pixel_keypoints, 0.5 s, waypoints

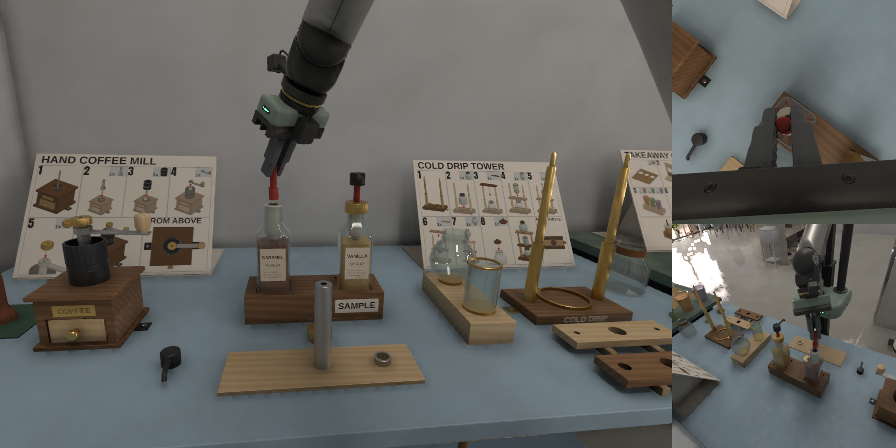R -108 -96 625, -42 73 54, 67 -16 73, 11. Base. Camera 337, 3 -97 -25

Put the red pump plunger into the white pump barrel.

R461323507430417514439416501 B500500500
